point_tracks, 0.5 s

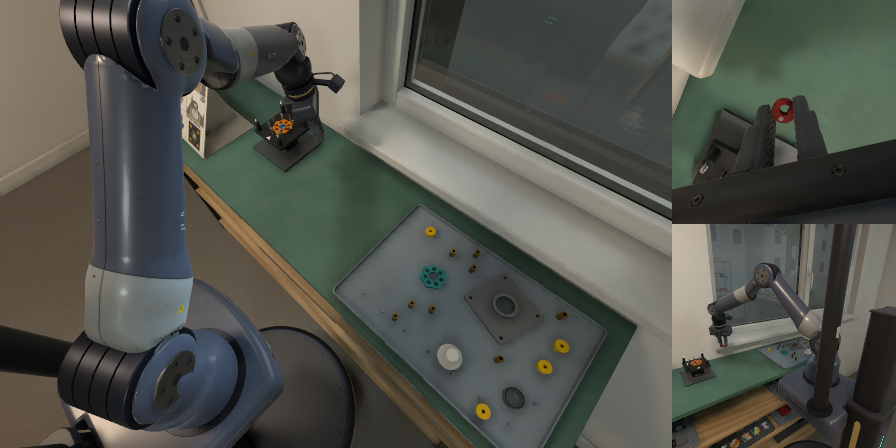R -42 -224 776, 25 50 83, 3 85 -52, 18. Base. Camera 691, -7 -51 -86
0: (301.4, 91.3, 0.676)
1: (317.9, 127.0, 0.786)
2: (318.0, 137.9, 0.766)
base: (0.000, 0.000, 0.000)

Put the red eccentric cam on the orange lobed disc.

0: (258.1, 64.1, 0.725)
1: (279.2, 103.8, 0.830)
2: (278.0, 109.0, 0.819)
